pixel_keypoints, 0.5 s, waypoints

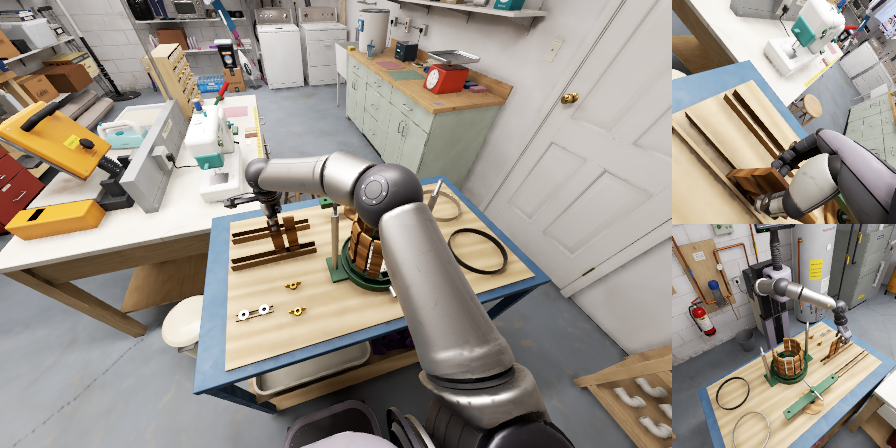R -182 -6 657, 7 83 56, -27 -52 81, 29, tips 11 7 105, 17 48 106, 4 48 105, -8 34 56. Base. Head -16 47. Camera 1500, 0 -68 -73

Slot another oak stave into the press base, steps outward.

R426438500437499514436492487t502514500i500493498m500492497r500501500 B500501500
